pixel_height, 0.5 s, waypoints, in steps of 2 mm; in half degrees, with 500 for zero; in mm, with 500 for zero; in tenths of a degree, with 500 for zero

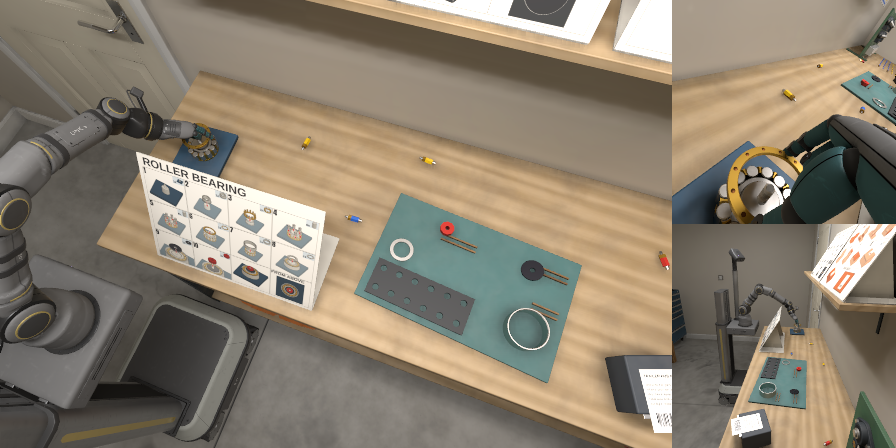R -414 905 610, 5 94 34, 99 0 -13, 50, tips 13 -3 105, 12 80 106, 5 38 52. Base. Camera 1871, -5 93 36, 100 5 0

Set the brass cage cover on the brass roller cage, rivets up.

R199140469499500498485t500513501i500488502m500500500 B500500500
